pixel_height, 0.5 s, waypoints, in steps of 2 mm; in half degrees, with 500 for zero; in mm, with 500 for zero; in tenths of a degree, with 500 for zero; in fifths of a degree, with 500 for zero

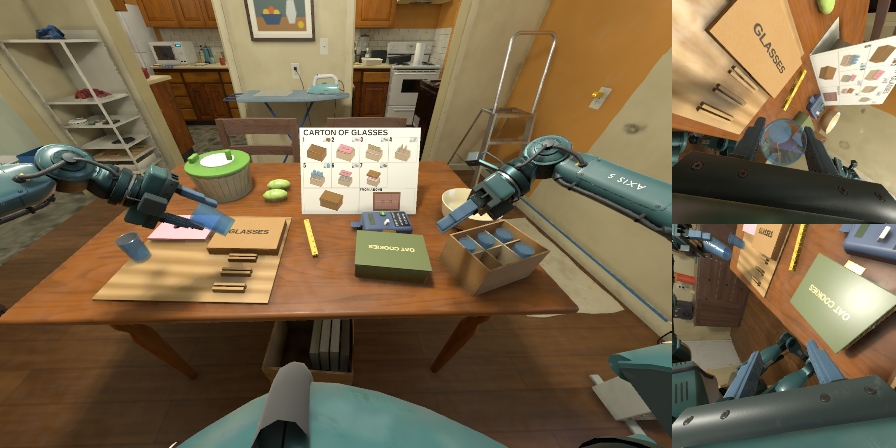R 228 304 358, -75 64 -16, 43 66 62, 62. L -296 306 400, 63 70 35, 56 -71 42, 51. Base. Head -9 40. Camera 1267, 0 64 77, 100 0 0

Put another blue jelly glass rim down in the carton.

R375225490483519544500 L247220489499501447491
